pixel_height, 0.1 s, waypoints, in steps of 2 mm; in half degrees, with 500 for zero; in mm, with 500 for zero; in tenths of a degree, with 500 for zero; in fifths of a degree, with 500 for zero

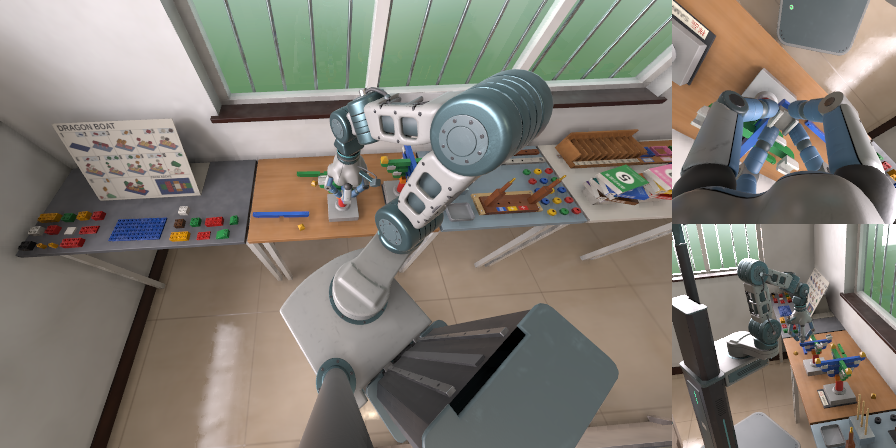R 32 585 435, 0 100 0, -100 0 -2, 24, tips 0 -23 156, 20 0 156, 0 21 156, -23 0 156. Base. Head -36 61. Camera 1530, 0 88 48, 100 0 0

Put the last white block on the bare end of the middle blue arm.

R345194468500512502486t500504498i492500497m500493497r508500496 B500500500 E502500
